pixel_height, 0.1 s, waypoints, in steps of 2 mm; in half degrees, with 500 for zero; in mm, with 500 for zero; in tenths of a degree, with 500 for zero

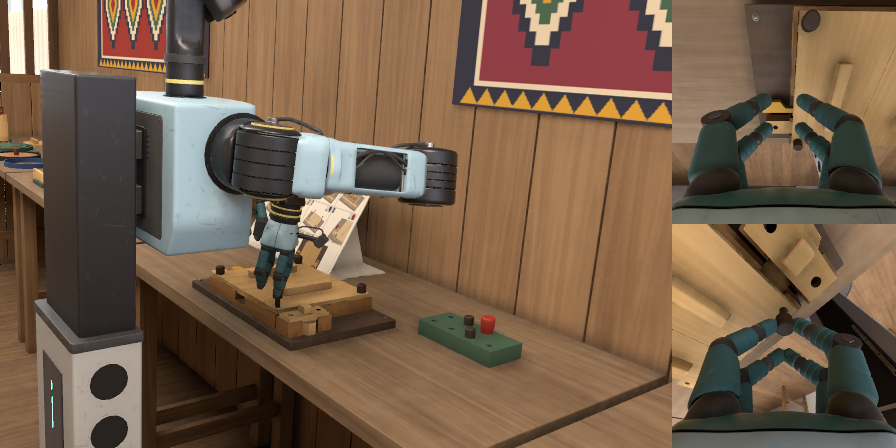R -101 418 1287, -15 99 -2, -15 -4 -99, 12, tips 18 -13 129, 19 15 130, -19 4 126, -19 -5 126. L -154 379 1573, 0 100 0, 59 0 -81, 25, tips 18 20 131, 19 -21 131, -19 -21 131, -19 21 131. Base. Camera 1313, 1 22 98, 100 -6 0

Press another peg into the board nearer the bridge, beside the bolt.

R269291442500500500488t501527484i500459469m500471477r500529477 L259231467499500501499t500500500i500500500m500500500r500500500 B500499500
